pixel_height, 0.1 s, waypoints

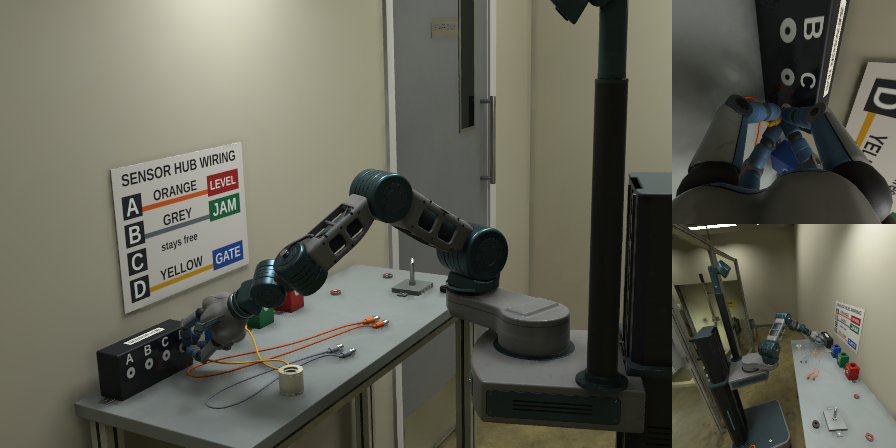R -320 619 1662, -68 59 44, 3 -57 82, 6, tips 0 -19 155, 10 0 157, 0 6 157, -17 0 155. Base. Camera 683, -1 22 97, 100 4 0

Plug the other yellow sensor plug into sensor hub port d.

R188340065500500501494t500526484i457500462m500459462r538499470 B500500500
